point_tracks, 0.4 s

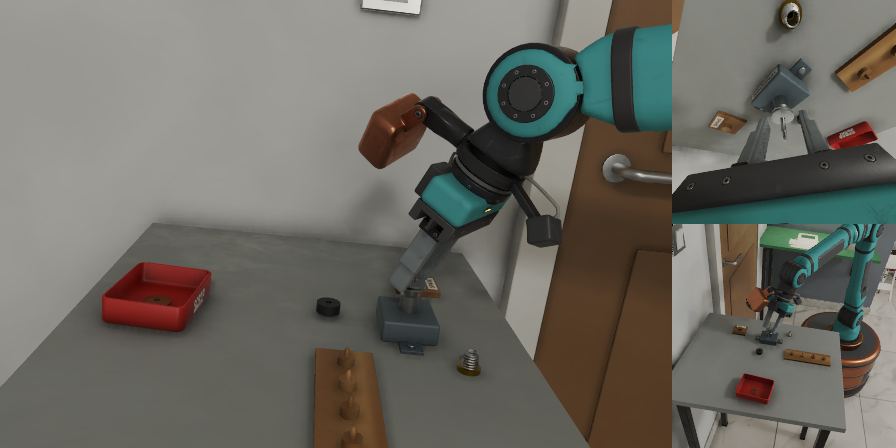R 82 51 673, -45 75 48, -57 17 -80, 40. Camera 293, 11 -96 -27
0: (475.5, 182.6, 0.615)
1: (425.3, 264.6, 0.697)
2: (398.4, 277.7, 0.649)

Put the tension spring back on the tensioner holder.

0: (486.6, 156.0, 0.603)
1: (434.0, 242.7, 0.685)
2: (407.6, 254.6, 0.636)
